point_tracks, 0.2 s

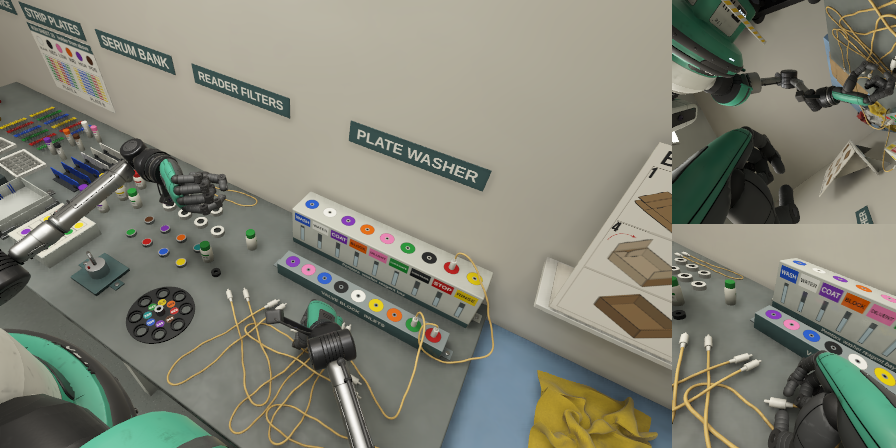R -76 228 802, -43 56 71, 27 -67 69, 8, tips 17 30 106, 18 64 108, 6 44 74, -10 40 66, -21 39 59. L -205 -62 719, 100 -5 1, -4 -71 71, 6, tips 17 -32 106, 18 -62 108, 6 -44 74, -10 -40 66, -21 -39 59. Base. Camera 754, 7 -71 -70
0: (322.4, 307.7, 0.717)
1: (297.0, 335.9, 0.792)
2: (301.5, 324.4, 0.812)
3: (0.017, 0.030, 0.106)
4: (0.018, 0.064, 0.108)
5: (0.006, 0.044, 0.074)
6: (-0.010, 0.040, 0.066)
7: (-0.021, 0.039, 0.059)
10: (164.3, 193.6, 0.718)
11: (228.4, 186.0, 0.728)
12: (226.3, 194.8, 0.709)
13: (0.017, -0.032, 0.106)
14: (0.018, -0.062, 0.108)
15: (0.006, -0.044, 0.074)
16: (-0.010, -0.040, 0.066)
17: (-0.021, -0.039, 0.059)
base: (0.000, 0.000, 0.000)

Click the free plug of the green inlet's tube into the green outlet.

0: (327.2, 305.7, 0.721)
1: (302.8, 335.2, 0.796)
2: (306.6, 323.7, 0.815)
4: (0.018, 0.063, 0.108)
5: (0.006, 0.043, 0.073)
6: (-0.010, 0.041, 0.066)
7: (-0.021, 0.039, 0.060)
10: (164.2, 193.6, 0.718)
11: (228.4, 186.0, 0.728)
12: (226.2, 194.8, 0.709)
13: (0.018, -0.032, 0.106)
14: (0.018, -0.062, 0.107)
16: (-0.010, -0.039, 0.066)
